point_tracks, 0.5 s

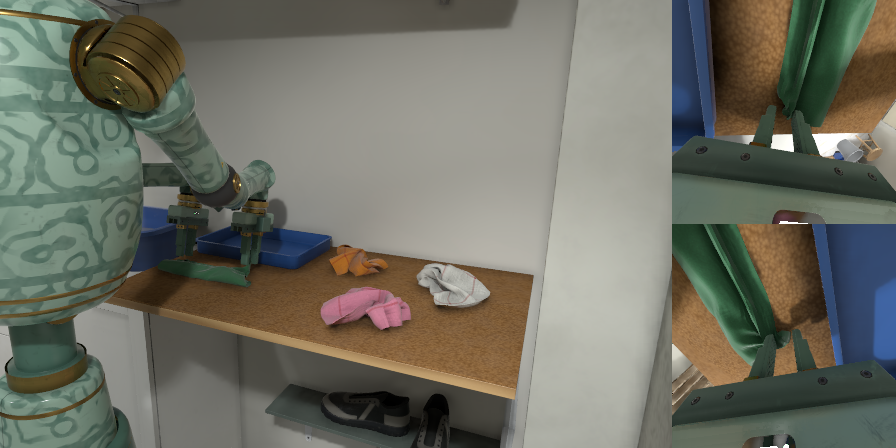R -221 91 1257, -10 99 7, 51 -1 86, 24. L -406 74 1320, -12 99 2, -42 -3 -91, 24. Base. Camera 440, 1 -97 -25
0: (253.0, 211.9, 1.248)
1: (242.9, 259.2, 1.238)
2: (254.4, 258.0, 1.276)
10: (188.7, 206.1, 1.317)
11: (177.9, 250.7, 1.300)
12: (189.3, 250.4, 1.339)
base: (0.000, 0.000, 0.000)

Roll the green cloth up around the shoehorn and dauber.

0: (238.5, 200.5, 1.205)
1: (232.7, 249.7, 1.211)
2: (243.8, 246.1, 1.249)
10: (181.5, 195.0, 1.268)
11: (176.7, 241.9, 1.271)
12: (188.5, 238.8, 1.310)
